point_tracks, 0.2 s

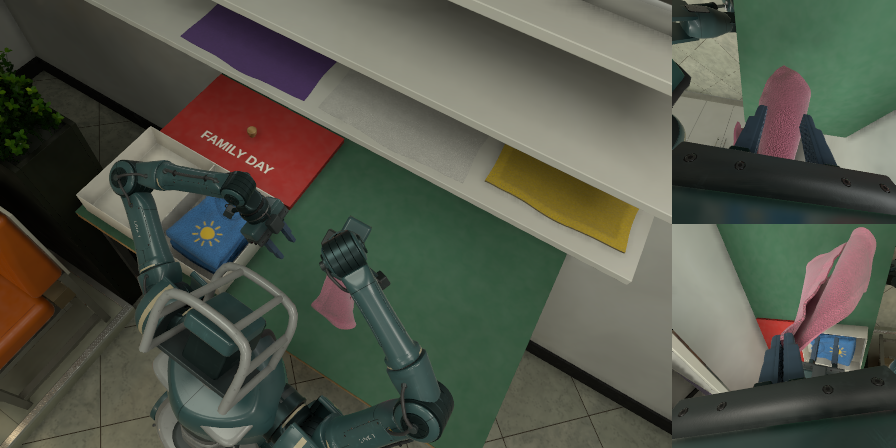R 25 40 1019, 5 -4 100, -48 87 6, 3. L -126 54 1230, 41 63 66, 52 -76 40, 42. Base. Camera 1420, 5 -49 -87
0: (345.0, 248.0, 0.900)
1: (349.8, 238.0, 1.019)
2: (344.4, 247.7, 1.020)
10: (258.4, 213.5, 1.150)
11: (290.4, 235.2, 1.242)
12: (276.3, 254.8, 1.217)
base: (0.000, 0.000, 0.000)

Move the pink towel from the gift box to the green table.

0: (344.6, 248.0, 0.900)
1: (349.2, 238.5, 1.019)
2: (344.5, 247.1, 1.020)
10: (246.6, 207.6, 1.162)
11: (283.2, 230.4, 1.244)
12: (268.9, 249.8, 1.219)
